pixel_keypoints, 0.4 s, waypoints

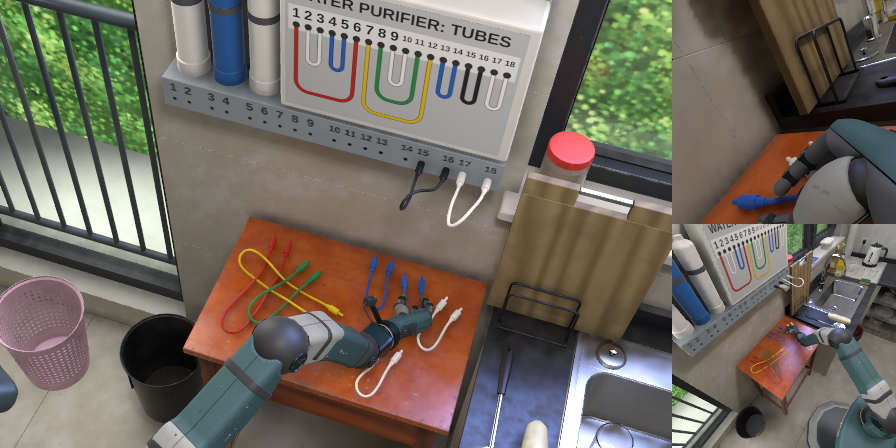R 177 170 1960, 6 -44 89, 99 12 -1, 11, tips 15 28 124, 15 65 126, 6 43 74. Base. Camera 1649, 4 -63 -78

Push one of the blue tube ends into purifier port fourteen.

R579648504571603504587606504t500499500i500500500m500500500 B500500500
